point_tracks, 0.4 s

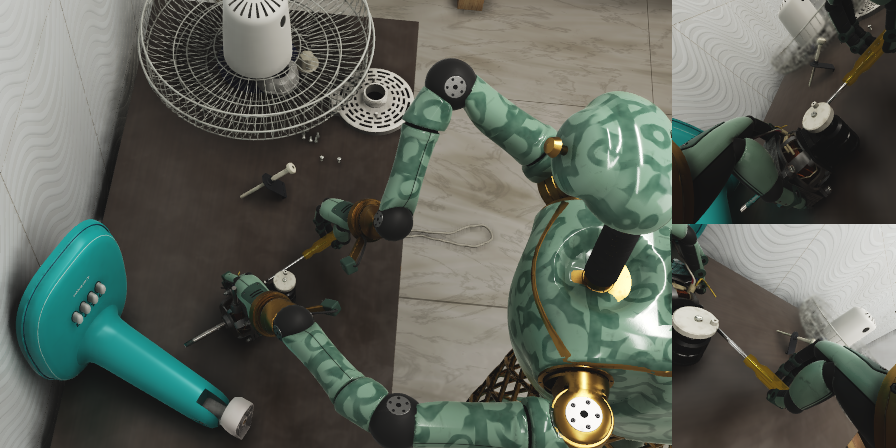R -10 21 1792, -12 49 86, -64 -70 31, 12, tips 13 26 104, 17 50 106, 3 50 105. L -133 128 1735, -15 39 91, 60 77 -23, 71, tips 4 1 103, 19 -84 106, 4 -81 105. Camera 1615, 3 -50 -86
0: (338.2, 198.0, 1.688)
1: (335.3, 243.1, 1.787)
2: (322.7, 229.1, 1.797)
3: (0.013, 0.026, 0.104)
4: (0.017, 0.050, 0.106)
5: (0.003, 0.050, 0.105)
10: (255.8, 278.6, 1.626)
11: (266.1, 328.4, 1.725)
12: (232.0, 282.6, 1.745)
13: (0.004, 0.001, 0.103)
14: (0.019, -0.084, 0.106)
15: (0.004, -0.081, 0.105)

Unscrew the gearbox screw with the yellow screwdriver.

0: (322.1, 181.7, 1.708)
1: (332.7, 238.9, 1.788)
2: (324.9, 232.2, 1.800)
3: (0.015, 0.038, 0.101)
4: (0.017, 0.042, 0.103)
5: (0.003, 0.047, 0.104)
10: (256.5, 280.0, 1.630)
11: (263.8, 325.5, 1.730)
12: (235.5, 287.1, 1.748)
13: (0.015, -0.047, 0.094)
14: (0.017, -0.054, 0.107)
15: (0.003, -0.064, 0.104)
